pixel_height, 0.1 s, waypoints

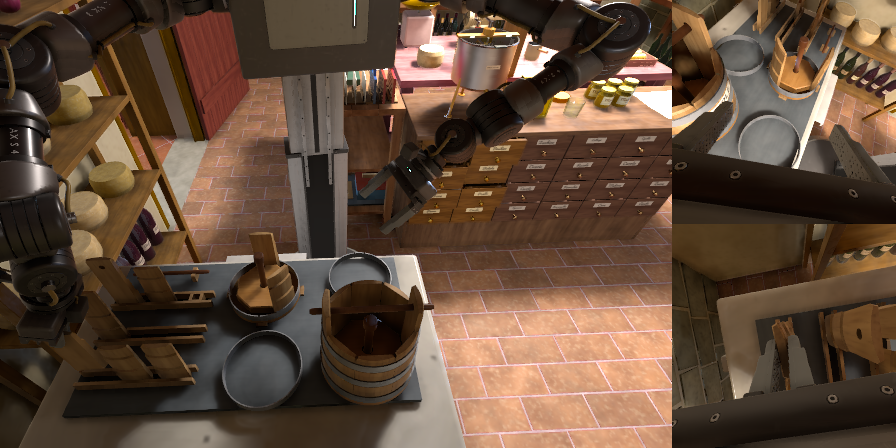R -499 587 322, -37 93 -4, -9 0 100, 11. L 78 520 575, -73 64 -23, -30 0 96, 110. Base. Camera 774, -1 70 71, 100 1 0

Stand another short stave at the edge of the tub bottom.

R063320205500490500489 L374208255500499500500 B500500500
